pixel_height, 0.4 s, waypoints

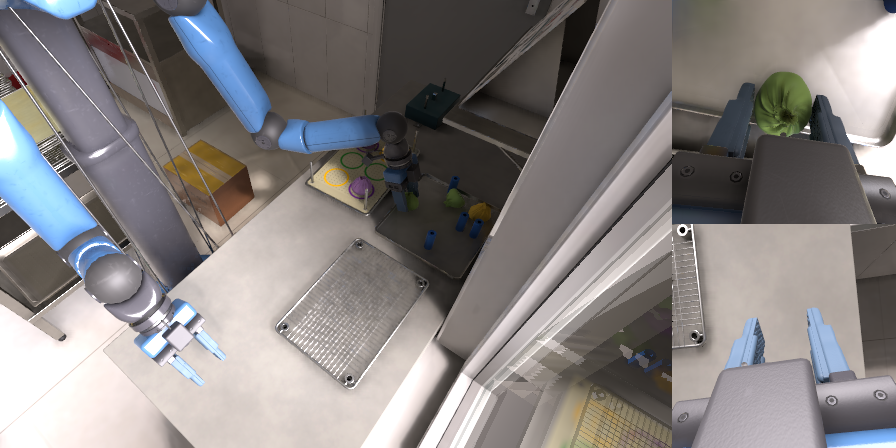R -233 702 226, 47 82 -32, -57 1 -82, 42. L 190 812 705, 28 94 -19, -57 0 -82, 53. Base. Camera 848, -1 79 61, 100 1 0

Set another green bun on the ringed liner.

R206364146 L391174064500500500498 B500500500
